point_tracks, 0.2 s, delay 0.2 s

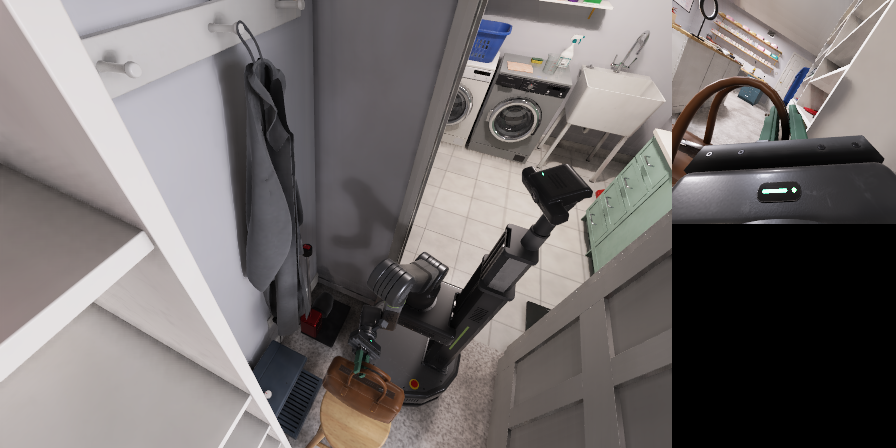R 75 461 945, -24 51 -83, -72 -67 -20, 13. Camera 1865, 4 -68 -73
0: (364.8, 338.4, 1.045)
1: (362.5, 373.0, 0.949)
2: (355.1, 367.0, 0.942)

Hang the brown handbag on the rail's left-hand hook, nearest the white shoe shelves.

0: (366.0, 334.5, 1.018)
1: (363.5, 369.4, 0.921)
2: (356.2, 363.5, 0.915)
